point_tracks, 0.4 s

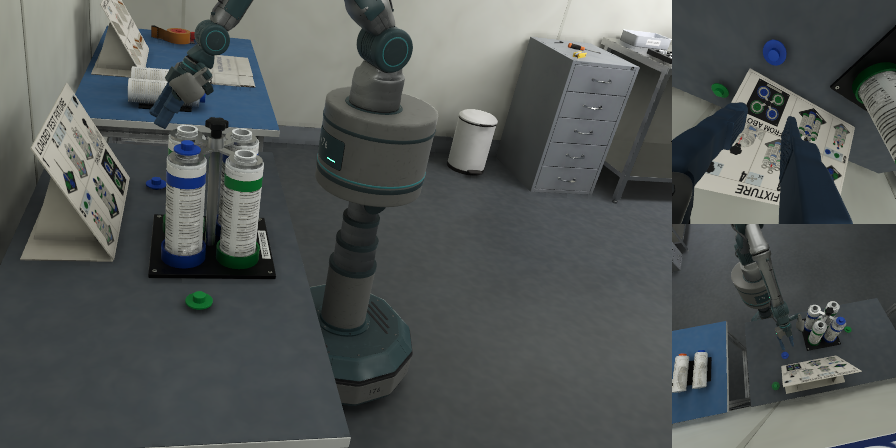R -444 -260 1623, -56 81 19, 44 48 -76, 46. Base. Camera 1584, 15 -87 -48
0: (184.5, 80.5, 1.600)
1: (157.3, 116.1, 1.648)
2: (163.2, 125.3, 1.598)
base: (0.000, 0.000, 0.000)

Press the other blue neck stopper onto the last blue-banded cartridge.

0: (186.7, 111.1, 1.671)
1: (161.1, 144.0, 1.722)
2: (165.7, 153.8, 1.671)
